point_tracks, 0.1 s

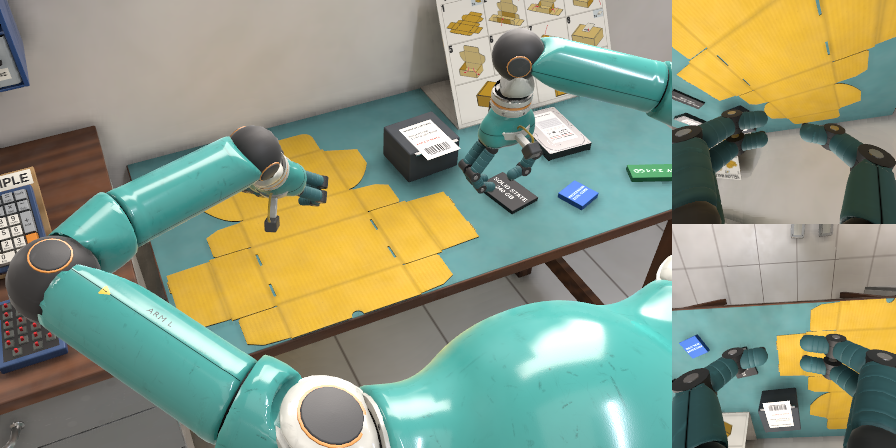R 265 -67 1160, 4 73 68, -93 28 -25, 30, tips 0 -24 130, 12 23 130, -12 23 130. L -73 -48 1150, 14 18 97, -99 -6 15, 30, tips 0 24 129, 12 -23 131, -12 -23 131. Base. Camera 952, -4 -73 -69
0: (506.9, 121.1, 1.079)
1: (511.1, 177.9, 1.167)
2: (484.2, 186.1, 1.154)
3: (0.000, -0.024, 0.130)
4: (0.012, 0.023, 0.130)
5: (-0.012, 0.023, 0.130)
10: (272.7, 174.7, 1.033)
11: (274.5, 192.5, 1.154)
12: (304.8, 194.1, 1.146)
13: (0.000, 0.024, 0.129)
14: (0.012, -0.023, 0.131)
15: (-0.012, -0.023, 0.131)
base: (0.000, 0.000, 0.000)

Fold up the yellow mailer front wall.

0: (507.0, 121.5, 1.079)
1: (511.1, 178.3, 1.167)
2: (484.3, 186.4, 1.155)
3: (0.000, -0.024, 0.129)
10: (257.9, 182.1, 1.020)
11: (255.3, 215.1, 1.133)
12: (286.6, 212.3, 1.130)
